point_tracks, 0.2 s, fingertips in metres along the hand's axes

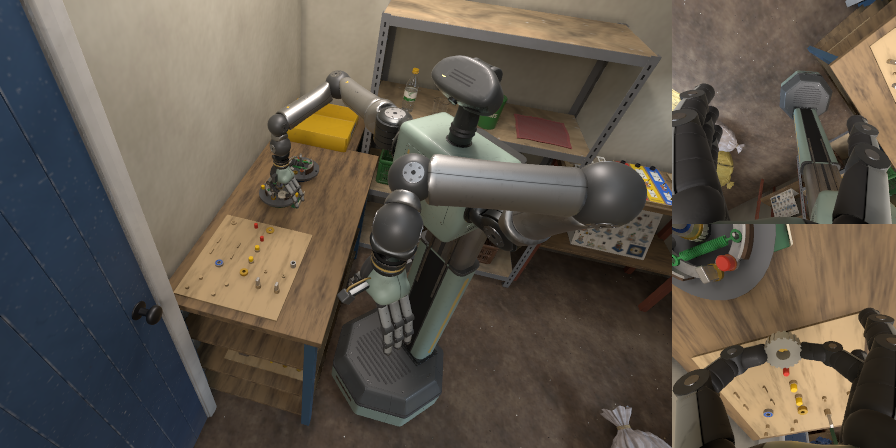R -216 -116 1526, -6 73 69, 90 34 -28, 26, tips 0 -24 129, 23 78 145, 0 20 131, -23 78 145. L 75 171 733, -8 71 70, -52 -63 58, 126, tips 0 76 145, 23 -74 147, 0 -74 147, -23 -74 147. Base. Camera 1135, 8 -71 -70
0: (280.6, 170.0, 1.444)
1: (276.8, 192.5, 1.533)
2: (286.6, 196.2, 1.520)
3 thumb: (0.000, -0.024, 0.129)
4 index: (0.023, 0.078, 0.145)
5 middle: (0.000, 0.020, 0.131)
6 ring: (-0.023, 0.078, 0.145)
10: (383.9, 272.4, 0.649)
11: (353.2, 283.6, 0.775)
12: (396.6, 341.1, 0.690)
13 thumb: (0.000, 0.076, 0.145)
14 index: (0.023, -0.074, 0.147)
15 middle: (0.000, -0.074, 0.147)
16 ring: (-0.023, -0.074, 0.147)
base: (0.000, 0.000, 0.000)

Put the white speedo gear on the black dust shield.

0: (284.8, 160.9, 1.488)
1: (282.5, 183.8, 1.576)
2: (289.0, 186.2, 1.567)
3 thumb: (0.000, -0.017, 0.126)
5 middle: (0.000, 0.008, 0.125)
10: (383.9, 272.7, 0.649)
11: (353.2, 283.8, 0.775)
12: (396.5, 341.3, 0.690)
